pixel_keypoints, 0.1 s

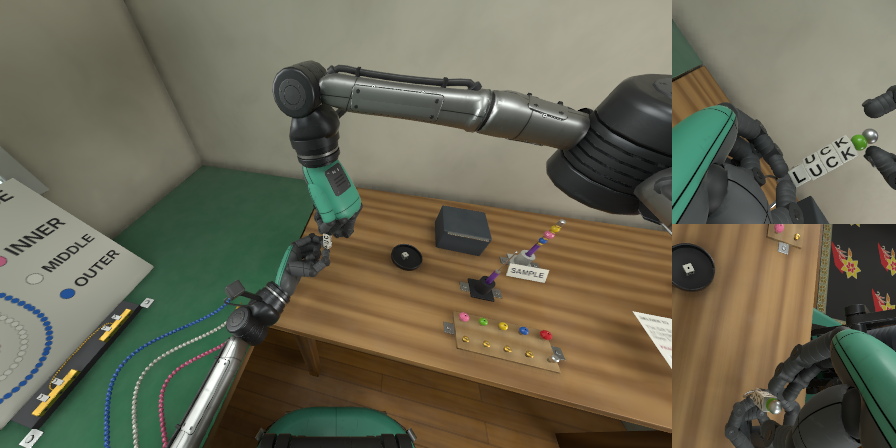R -16 -10 426, -31 43 85, 70 70 -10, 23, tips 15 28 125, 24 65 126, 7 66 126, -10 40 66, -22 39 59. L -12 51 492, 95 -32 4, 26 69 -67, 0, tips 18 -36 106, 19 -55 108, 7 -44 66, -10 -42 59, -21 -40 53. Base. Head 0 38. Camera 1282, 0 -69 -72

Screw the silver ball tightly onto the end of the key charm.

R514437508485484505497501507t500506500i500494500m500494500r500500499l500500499 L442559500t501496499i500503498m500500500r500500500l500500500
